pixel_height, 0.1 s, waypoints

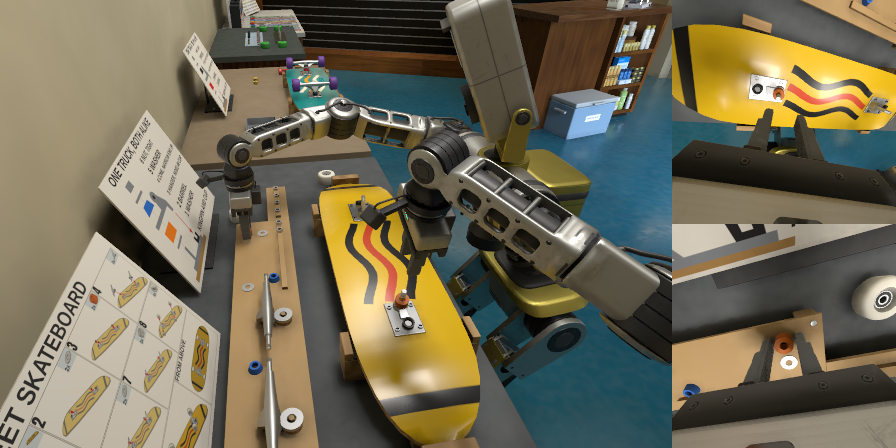R -224 593 866, 0 100 0, -17 0 99, 32. L 118 437 551, -4 97 26, -15 -26 95, 31. Base. Camera 645, 0 56 83, 100 1 0

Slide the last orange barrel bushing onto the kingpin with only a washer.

R245228053499500500468 L410258208499500499500 B500500500
